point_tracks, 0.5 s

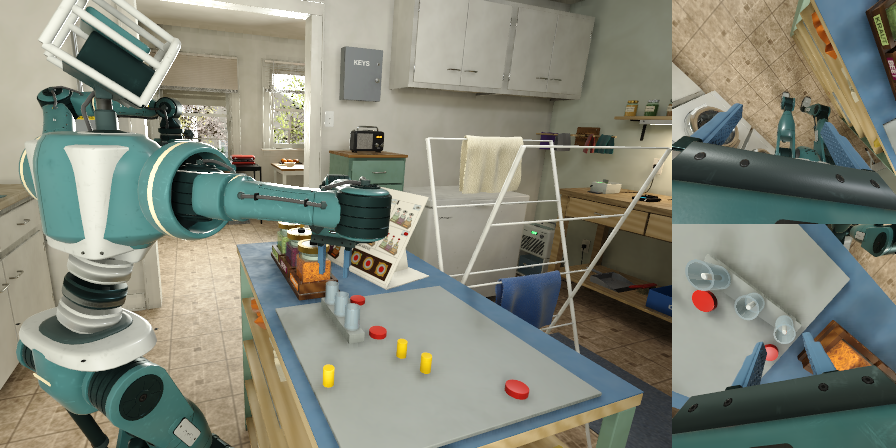R -5 116 956, -4 97 25, -95 -12 30, 52. L -498 -139 1182, -3 97 25, 87 15 -46, 110. Base. Camera 469, 3 -97 -25
0: (335.0, 223.1, 0.925)
1: (346.8, 271.9, 0.945)
2: (319.6, 267.4, 0.967)
10: (170.5, 138.1, 1.152)
11: (188.1, 179.9, 1.152)
12: (159.6, 175.9, 1.212)
base: (0.000, 0.000, 0.000)

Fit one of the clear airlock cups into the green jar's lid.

0: (333.1, 232.8, 0.930)
1: (344.9, 281.1, 0.949)
2: (317.9, 276.4, 0.971)
10: (170.5, 138.1, 1.152)
11: (188.1, 179.9, 1.152)
12: (159.5, 175.9, 1.212)
